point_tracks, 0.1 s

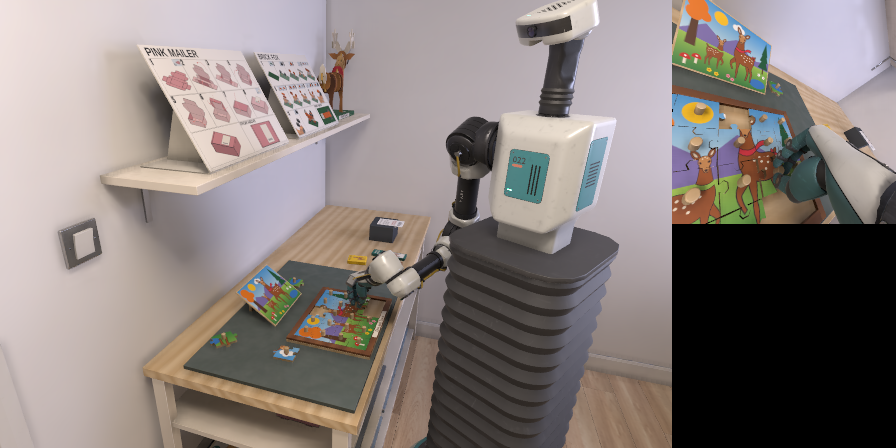R 66 244 1298, -1 88 48, -52 -42 75, 4, tips 15 36 124, 24 56 126, 7 55 125, -10 42 59, -22 40 54. Base. Camera 742, 1 -93 -36
0: (358.0, 269.7, 1.240)
1: (358.5, 303.6, 1.289)
2: (354.3, 299.3, 1.307)
3: (0.015, 0.036, 0.124)
4: (0.024, 0.056, 0.126)
5: (0.007, 0.055, 0.125)
6: (-0.010, 0.042, 0.059)
7: (-0.022, 0.040, 0.054)
base: (0.000, 0.000, 0.000)

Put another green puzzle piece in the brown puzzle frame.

0: (358.1, 270.2, 1.239)
1: (358.3, 303.8, 1.290)
2: (354.7, 300.2, 1.305)
3: (0.016, 0.042, 0.123)
4: (0.023, 0.052, 0.124)
5: (0.006, 0.053, 0.124)
6: (-0.010, 0.041, 0.059)
7: (-0.021, 0.040, 0.055)
